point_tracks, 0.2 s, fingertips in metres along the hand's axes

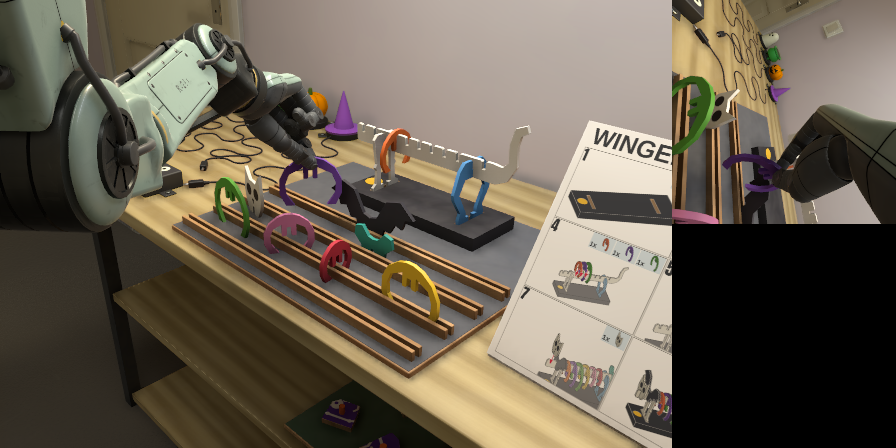R -41 -100 943, 56 65 51, 1 -63 78, 0, tips 19 49 148, 22 67 149, 8 52 83, -14 49 74. Base. Camera 464, -1 -90 -44
0: (255.7, 93.9, 0.882)
1: (306.5, 159.0, 0.935)
2: (307.1, 151.6, 0.951)
3 thumb: (0.019, 0.049, 0.148)
4 index: (0.022, 0.067, 0.149)
5 middle: (0.008, 0.052, 0.083)
6 ring: (-0.014, 0.049, 0.074)
base: (0.000, 0.000, 0.000)

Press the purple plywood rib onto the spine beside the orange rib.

0: (264.6, 63.1, 0.866)
1: (315.9, 129.6, 0.924)
2: (315.5, 122.3, 0.940)
3 thumb: (0.024, 0.079, 0.133)
4 index: (0.028, 0.039, 0.135)
5 middle: (0.008, 0.053, 0.080)
6 ring: (-0.014, 0.050, 0.072)
